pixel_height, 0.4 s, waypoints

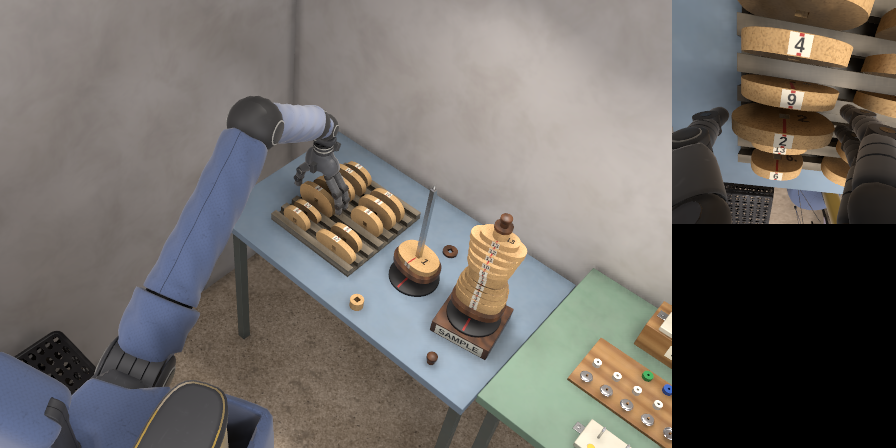R 55 1567 1589, 0 100 0, 79 0 -61, 147, tips 0 -86 177, 15 84 178, -15 84 178. Base. Camera 1645, 5 73 68, 100 -7 0

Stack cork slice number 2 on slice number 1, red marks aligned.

R319194071500500500499t500500500i500500500m500499499 B500500500
